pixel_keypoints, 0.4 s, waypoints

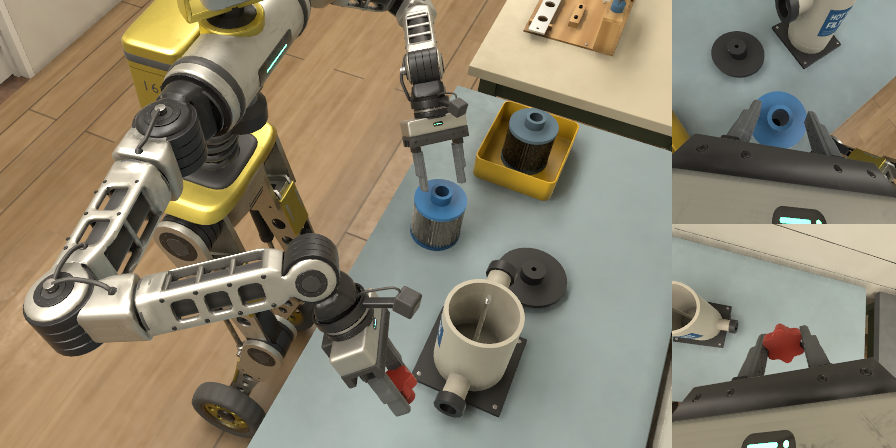R 79 204 870, 51 75 42, -12 55 -83, 44. L 196 -80 1294, 19 96 21, -96 22 -18, 62. Base. Camera 1114, 0 -62 -78

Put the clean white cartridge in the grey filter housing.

R514644500564721495561768505 L592358516582459515623445515 B500500500
